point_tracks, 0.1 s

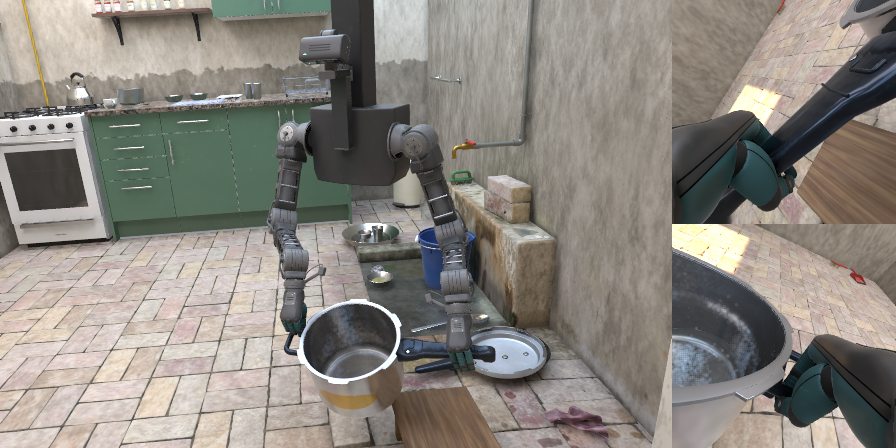R -100 331 1470, 21 89 40, -30 44 -85, 0, tips 14 41 122, 17 49 124, 6 45 63, -10 43 56. L 332 379 1301, 28 92 28, 31 -36 88, 0, tips 16 -39 120, 22 -48 125, 5 -42 120, -12 -47 122. Base. Camera 1164, -6 -94 -32
0: (291.9, 300.5, 1.422)
1: (302.7, 331.9, 1.478)
2: (300.3, 336.2, 1.462)
3: (0.014, 0.041, 0.122)
4: (0.017, 0.049, 0.124)
5: (0.006, 0.045, 0.063)
6: (-0.010, 0.043, 0.056)
10: (450.9, 327.6, 1.268)
11: (461.1, 364.4, 1.310)
12: (460.5, 369.1, 1.292)
13: (0.016, -0.039, 0.120)
14: (0.022, -0.048, 0.125)
15: (0.005, -0.042, 0.120)
16: (-0.012, -0.047, 0.122)
base: (0.000, 0.000, 0.000)

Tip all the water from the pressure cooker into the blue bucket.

0: (291.7, 299.4, 1.418)
1: (302.5, 330.9, 1.474)
2: (300.1, 335.2, 1.457)
3: (0.026, 0.081, 0.097)
4: (0.026, 0.014, 0.099)
6: (-0.010, 0.043, 0.057)
10: (449.6, 326.5, 1.267)
11: (460.3, 363.8, 1.307)
12: (459.6, 368.4, 1.289)
13: (0.017, -0.065, 0.110)
14: (0.016, -0.018, 0.107)
15: (0.005, -0.039, 0.119)
base: (0.000, 0.000, -0.093)
